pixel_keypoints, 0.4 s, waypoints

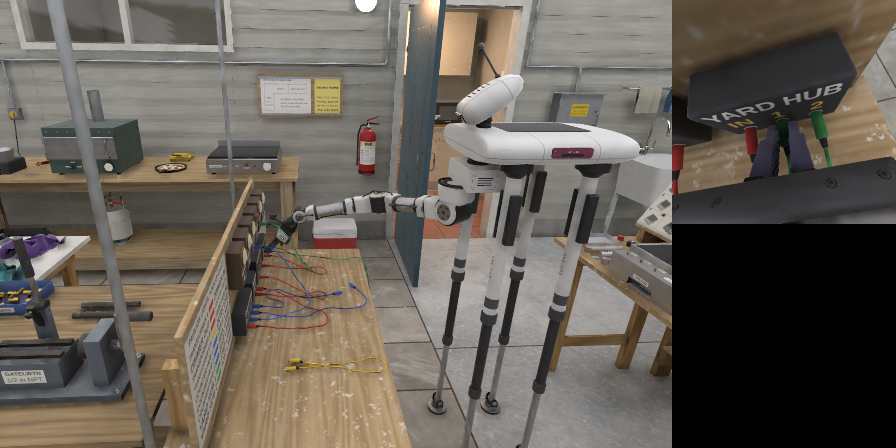R -309 118 1887, -66 71 24, -4 -36 93, 12. Base. Camera 889, 1 -93 -37

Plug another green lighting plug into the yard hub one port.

R451505497434537492434530502 B500500500
